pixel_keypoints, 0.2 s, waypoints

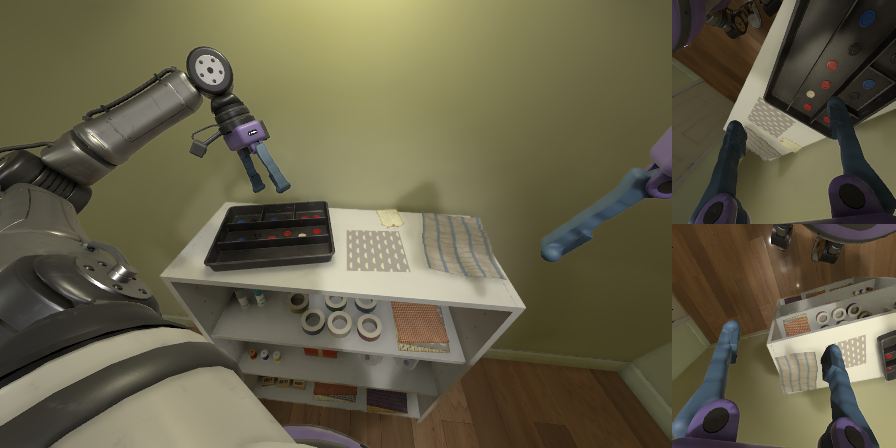R 261 43 197, 0 79 62, -80 -37 47, 100. L -142 -81 483, 34 83 43, -66 -11 74, 100. Camera 419, 0 -79 -62

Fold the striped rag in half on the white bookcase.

R911358501887631500712531500 L426380557443458542462461525
